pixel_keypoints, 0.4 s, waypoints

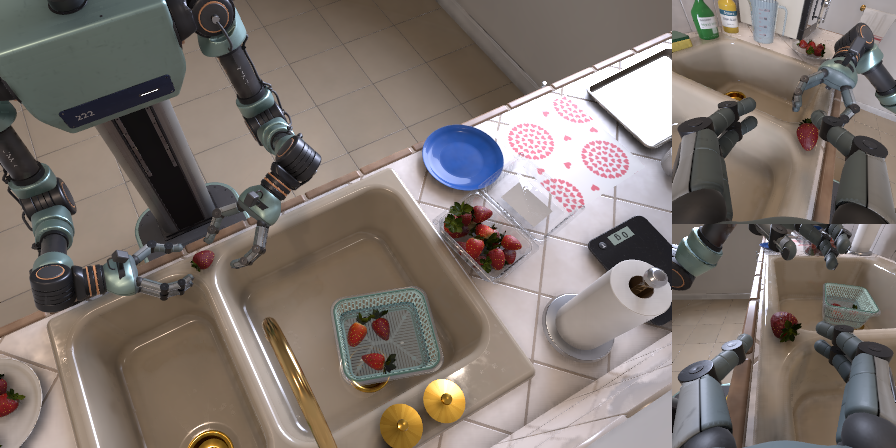R -329 86 1021, 87 -14 47, 40 76 -50, 70, tips 0 -44 146, 12 43 147, -12 43 147. L -223 51 969, -63 78 -1, -76 -62 20, 60, tips 0 39 145, 12 -38 146, -12 -38 147. Camera 1167, 1 -47 -88

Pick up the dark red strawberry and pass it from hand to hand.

R284576500339532501350587498t500500500i500500500m500500500 L439470454383524416419566443t500500500i500500500m500500500
